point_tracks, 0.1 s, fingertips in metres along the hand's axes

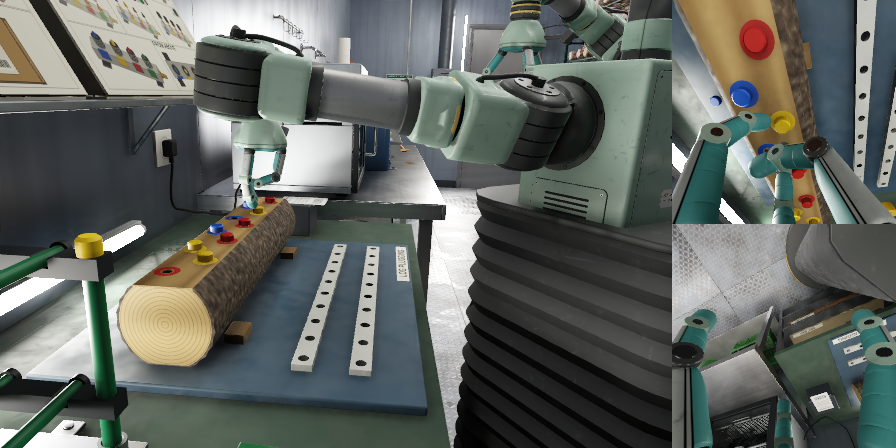R 391 -280 1042, -2 97 26, -88 11 -46, 142, tips 0 -82 147, 71 41 147, -71 41 147. L -141 -48 892, -5 97 24, 99 1 17, 33, tips 0 -25 111, 21 -12 147, -21 -12 147. Base. Camera 331, 2 -97 -26
0: (521.8, 34.9, 1.011)
1: (540.8, 94.5, 1.079)
2: (487.8, 93.2, 1.005)
3 thumb: (0.000, -0.082, 0.147)
4 index: (0.071, 0.041, 0.147)
5 middle: (-0.071, 0.041, 0.147)
10: (259.7, 131.5, 0.863)
11: (273.5, 197.3, 0.896)
12: (244.4, 196.8, 0.887)
13 thumb: (0.000, -0.025, 0.111)
14 index: (0.021, -0.012, 0.147)
15 middle: (-0.021, -0.012, 0.147)
base: (0.000, 0.000, 0.000)

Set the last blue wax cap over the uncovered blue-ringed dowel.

0: (521.8, 34.9, 1.011)
1: (540.7, 94.5, 1.079)
2: (487.7, 93.2, 1.005)
10: (249.7, 131.1, 0.882)
11: (256.3, 196.9, 0.911)
12: (227.7, 194.1, 0.890)
13 thumb: (0.000, -0.025, 0.110)
